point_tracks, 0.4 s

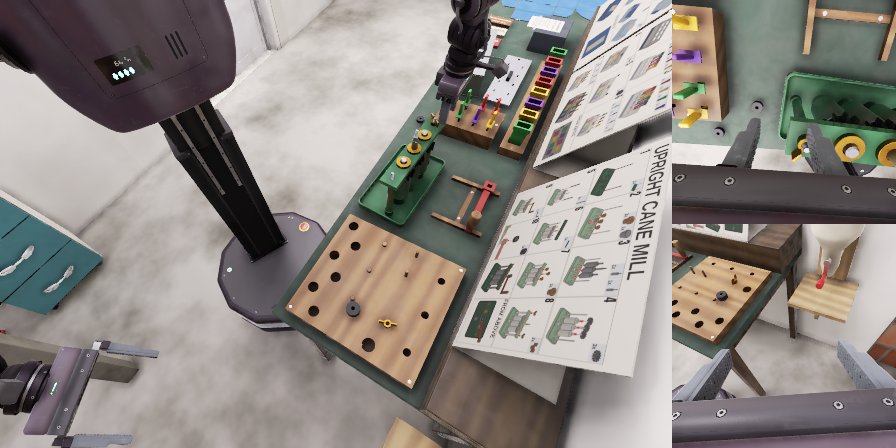R -318 273 517, 87 29 41, -5 86 -50, 110. L 292 -292 842, 8 50 86, -54 75 -39, 48. Base. Camera 766, -9 -51 -86
0: (44.3, 387.0, 0.467)
1: (150.3, 350.1, 0.549)
2: (121.0, 441.8, 0.484)
10: (457.5, 69.7, 0.739)
11: (441.0, 119.7, 0.829)
12: (451.5, 103.7, 0.855)
base: (0.000, 0.000, 0.000)

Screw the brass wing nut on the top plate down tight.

0: (43.5, 387.2, 0.468)
1: (149.6, 350.1, 0.549)
2: (120.3, 441.9, 0.484)
10: (439.4, 69.3, 0.745)
11: (426.5, 119.7, 0.833)
12: (434.6, 102.8, 0.863)
base: (0.000, 0.000, -0.001)
